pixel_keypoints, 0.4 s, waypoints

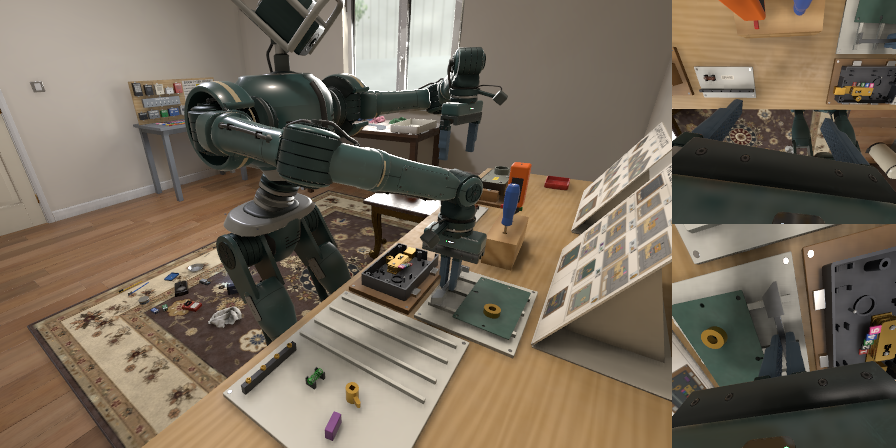R 237 123 721, 3 91 42, -80 -23 55, 7. L 314 -189 885, 3 91 42, -77 29 -57, 110. Base. Camera 454, -3 -91 -42

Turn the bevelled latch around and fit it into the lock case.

R610482511608561511600556510 L625317501 B500500500
